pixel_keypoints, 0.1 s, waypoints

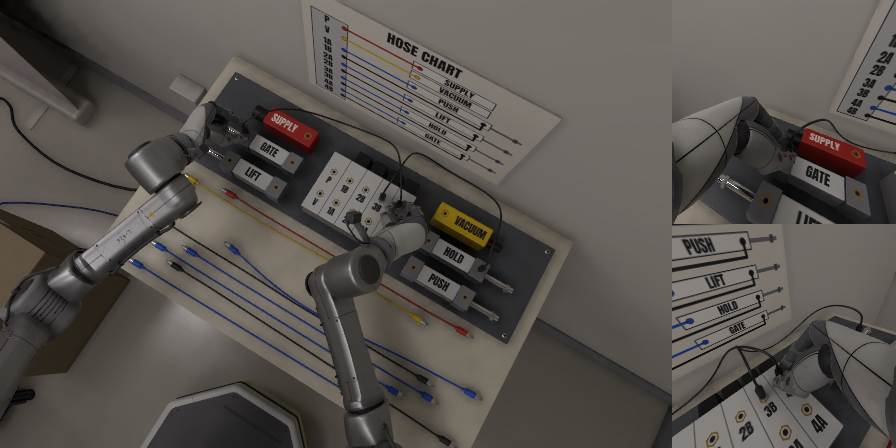R 130 -35 1042, -4 -47 88, 100 -7 1, 0, tips 17 38 135, 18 62 136, 7 49 68, -11 46 60. L -198 -198 1086, 65 7 75, 16 96 -23, 1, tips 16 -38 135, 17 -61 136, 7 -49 68, -11 -47 61. Base. Camera 1087, 0 -23 -97

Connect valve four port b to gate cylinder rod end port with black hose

R572519506558475505565474505t505520493i503480491m500500500r500500500 L359343506407366507406357505t503475491i504523490m500501501r500501501 B500500500
